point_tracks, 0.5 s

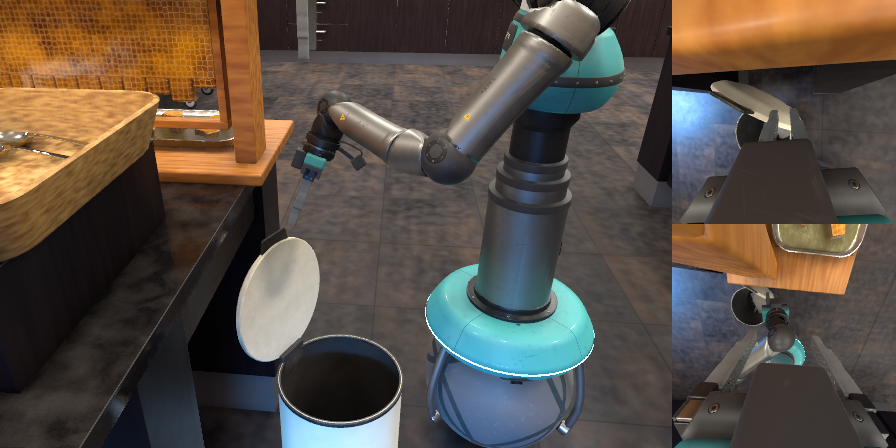R -51 -320 997, 0 88 47, 11 -47 88, 80. L -85 -14 1105, -36 89 27, 2 -29 96, 16. Camera 1116, 0 -88 -47
0: (305.0, -26.1, 0.941)
1: (302.3, 51.8, 0.953)
2: (311.0, 41.5, 1.041)
10: (313.7, 161.0, 1.072)
11: (293.5, 213.7, 1.123)
12: (291.8, 218.6, 1.088)

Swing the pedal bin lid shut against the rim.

0: (304.8, -26.0, 0.941)
1: (302.2, 51.9, 0.954)
2: (310.9, 41.6, 1.041)
10: (298.2, 191.7, 1.088)
11: (278.0, 241.8, 1.139)
12: (275.6, 247.5, 1.104)
